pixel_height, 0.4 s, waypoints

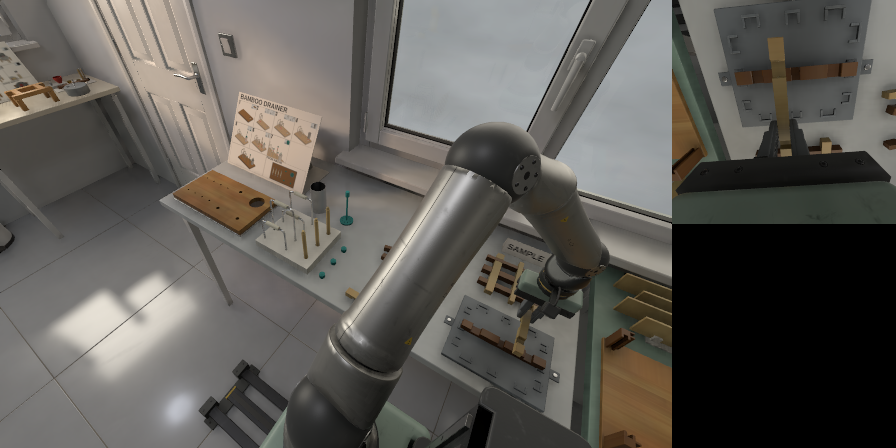R 458 650 349, 1 100 0, -84 0 55, 15. Base. Camera 729, 0 70 71, 100 0 0

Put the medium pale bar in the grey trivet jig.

R536340054500500500485 B500500500
